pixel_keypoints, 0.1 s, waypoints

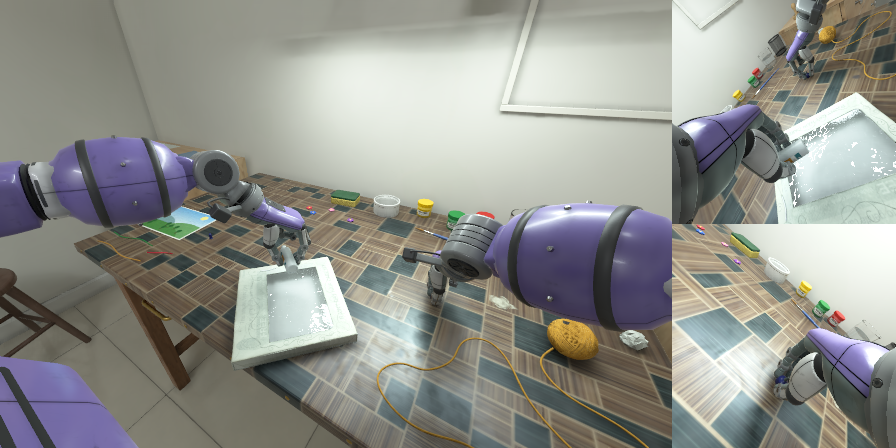R 208 148 544, -1 87 50, 33 -47 82, 9, tips 15 34 124, 24 57 125, 6 58 125, -10 43 56. L -98 71 542, 0 86 51, -93 19 -33, 17, tips 15 -30 125, 24 -61 125, 7 -61 125, -10 -43 56. Camera 1153, 0 -87 -50

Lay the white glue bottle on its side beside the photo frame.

R610536502598610508598601495t501503499i500498500m500498500r500499500 L447473498447551504458547496t503471489i498512496m499516492r500500500
